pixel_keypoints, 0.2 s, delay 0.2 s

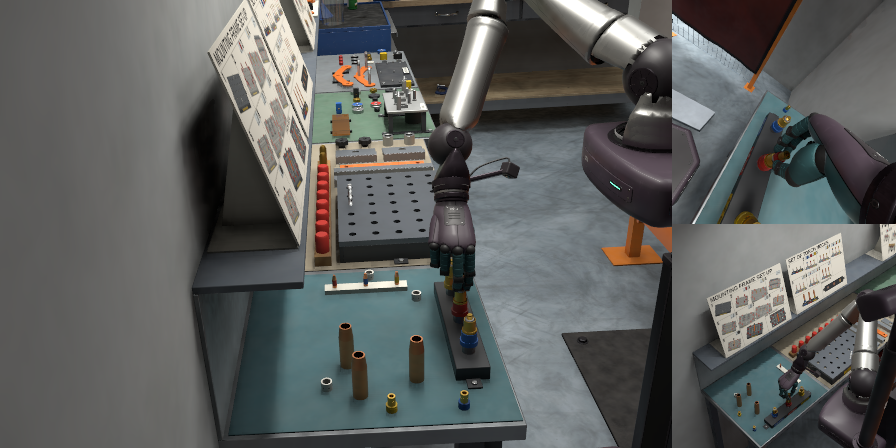R 216 98 1223, 6 89 45, -8 45 -89, 10, tips 15 32 124, 24 56 126, 6 58 126, -10 40 64, -21 39 58. Base. Camera 753, -6 -89 -45

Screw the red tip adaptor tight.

R625490501626579496621587505t501512497i499494498m500493497r500500496l501501498 B500500500
